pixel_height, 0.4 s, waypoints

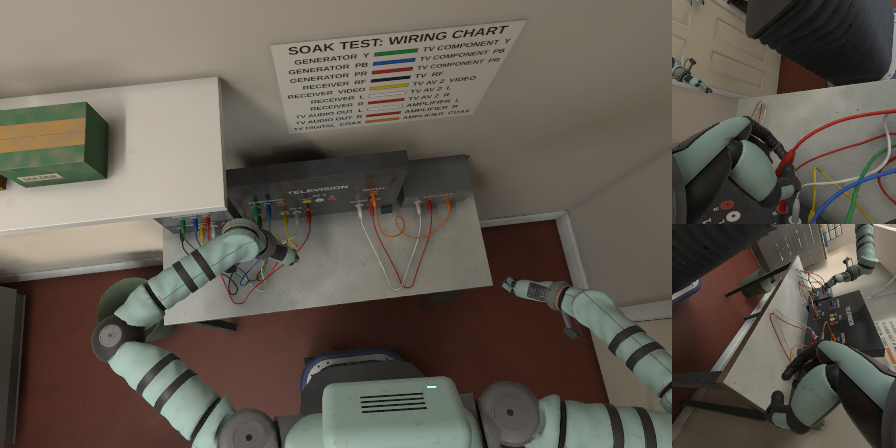R 448 1094 166, 7 91 40, -98 0 19, 9, tips 14 24 91, 15 54 92, 5 37 62. L -127 1079 243, -8 92 38, -90 -23 37, 2, tips 14 -29 90, 15 -48 91, 6 -37 53. Base. Camera 1218, 0 96 28, 100 0 0

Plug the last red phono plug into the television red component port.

R515282124i500500500m500499500 L283234162504468511498t500497499i501504498m500499500
